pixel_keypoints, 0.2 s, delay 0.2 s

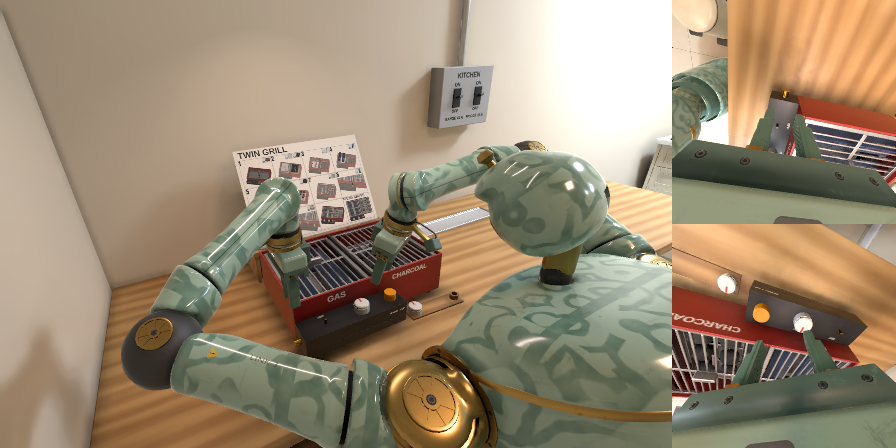R 104 108 778, -19 82 54, -51 39 -77, 53. L -90 148 697, 6 90 43, -44 -36 82, 28. Base. Camera 606, -4 -90 -43

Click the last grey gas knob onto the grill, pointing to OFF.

R596511567588560560573580573 L448530501451597500459616501 B500500500
